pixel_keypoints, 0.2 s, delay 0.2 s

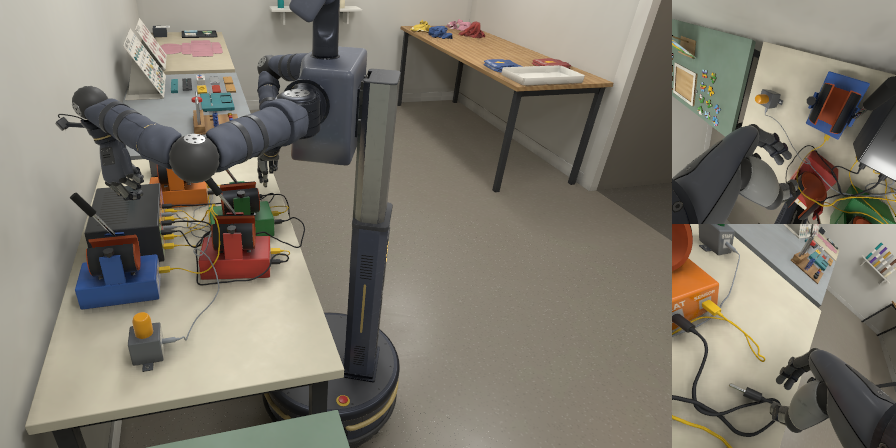R -264 -157 1858, -3 91 41, -28 -41 87, 26, tips 15 26 124, 24 67 125, 6 67 125, -10 40 66, -22 39 60. L -489 -97 1239, 32 35 88, 3 -93 36, 29, tips 15 -25 124, 23 -68 126, 6 -69 125, -10 -40 66, -22 -39 59. Base. Camera 1711, 4 -85 -52

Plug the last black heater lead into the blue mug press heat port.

R420397519423446507421445503t500500500i500500500m500500500r500500499l500500500 L266406501304423502300454499t499501500i500499500m500500500r500500500l501500499 B500500500
